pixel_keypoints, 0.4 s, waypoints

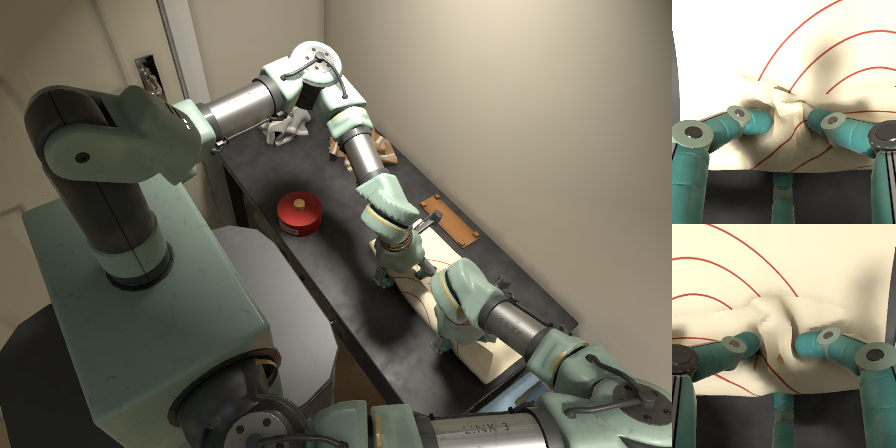R 235 204 932, 21 45 86, 8 87 -48, 43, tips 0 -31 146, 22 6 143, -30 18 147. L 140 94 1013, 22 46 86, 88 28 -38, 43, tips 0 30 145, 21 -7 143, -31 -19 147. Base. Camera 1732, 2 -60 -80

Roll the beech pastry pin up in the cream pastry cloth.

R626629500621643496626679502t500510497i492502498m519489493 L563527500579572503556561497t500492498i493499498m519512494
